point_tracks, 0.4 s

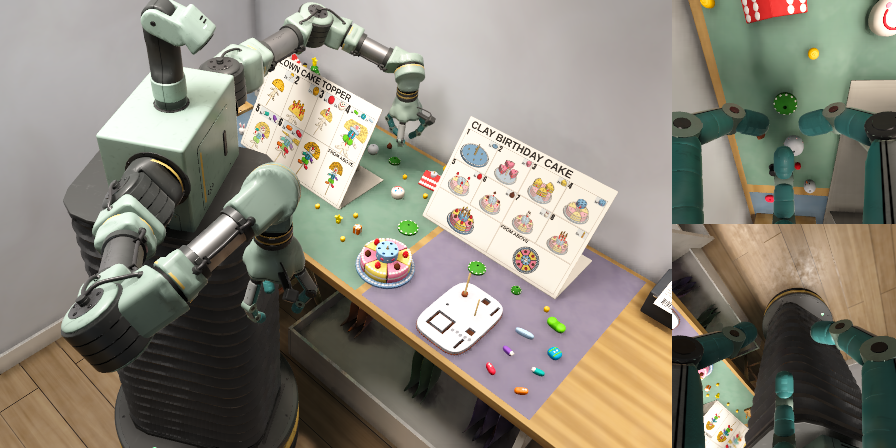R -100 129 1093, -4 73 68, -98 -15 10, 53, tips 0 -35 147, 30 17 147, -30 18 146. L 197 -248 1934, 1 69 72, -28 70 -66, 28, tips 0 22 133, 19 -11 133, -19 -11 132. Base. Camera 2018, 4 -73 -68
0: (272.7, 250.2, 1.011)
1: (296.4, 304.9, 1.089)
2: (253.0, 297.7, 1.097)
3: (0.000, -0.035, 0.147)
4: (0.030, 0.017, 0.147)
5: (-0.030, 0.018, 0.146)
10: (405.3, 104.2, 1.847)
11: (400.8, 143.1, 1.918)
12: (404.3, 132.9, 1.950)
13: (0.000, 0.022, 0.133)
14: (0.019, -0.011, 0.133)
15: (-0.019, -0.011, 0.132)
base: (0.000, 0.000, 0.000)

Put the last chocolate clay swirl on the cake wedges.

0: (272.8, 250.1, 1.011)
1: (296.3, 304.8, 1.089)
2: (253.1, 297.6, 1.097)
10: (391.2, 92.2, 1.925)
11: (386.2, 129.8, 1.996)
12: (392.2, 120.8, 2.026)
13: (0.000, 0.022, 0.132)
